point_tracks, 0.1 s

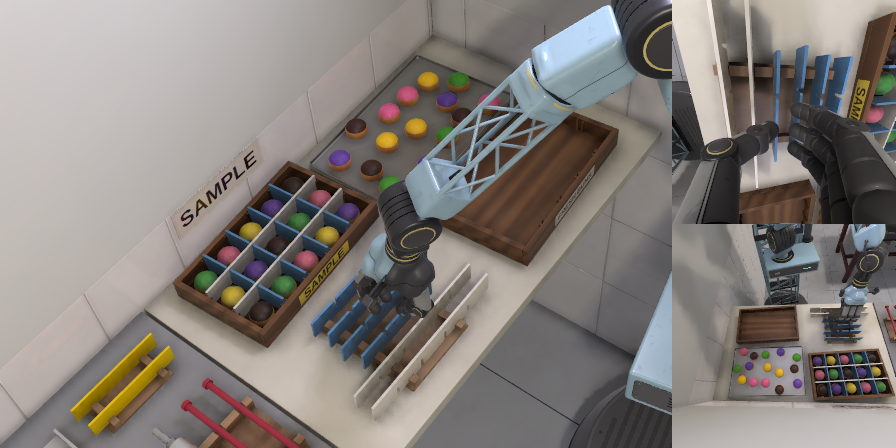R 101 131 1707, -3 52 85, -77 -55 31, 13, tips 0 -19 176, 30 17 178, 0 17 178, -30 17 178. Base. Camera 1508, -13 -63 -77
0: (399.4, 265.3, 1.605)
1: (401.0, 304.2, 1.702)
2: (386.0, 293.3, 1.712)
3: (0.000, -0.019, 0.176)
4: (0.030, 0.017, 0.178)
5: (0.000, 0.017, 0.178)
6: (-0.030, 0.017, 0.178)
base: (0.000, 0.000, 0.000)

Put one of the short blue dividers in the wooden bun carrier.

0: (398.8, 266.7, 1.610)
1: (401.3, 306.3, 1.706)
2: (386.3, 295.5, 1.717)
